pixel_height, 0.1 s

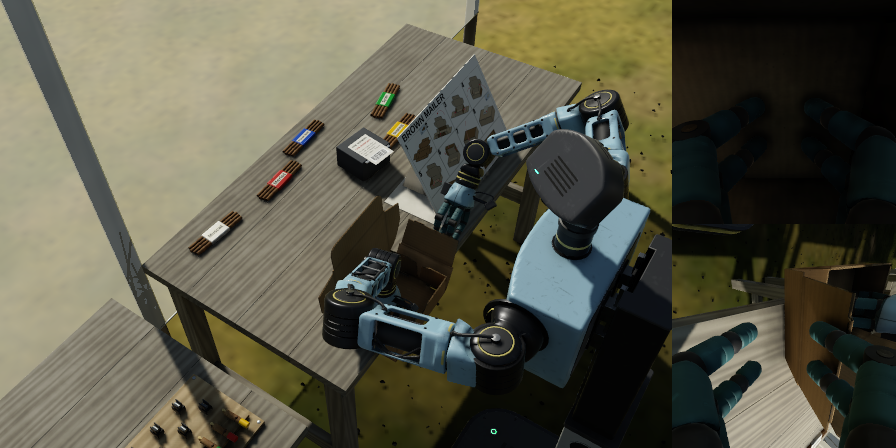R 204 1396 1197, -39 73 -57, -41 -69 -60, 40, tips 18 -28 131, 19 28 131, -19 28 131, -19 -28 131. L 36 1477 994, 0 100 0, -58 0 -82, 30, tips 19 23 131, 19 -23 131, -19 -23 131, -19 23 131. Base. Camera 1495, -4 75 67, 100 6 0

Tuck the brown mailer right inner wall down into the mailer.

R435243118512500491501i500500500m500500499r500500500 L382323008500500500501t499499501i500499501m500500500r500501501 B500500500
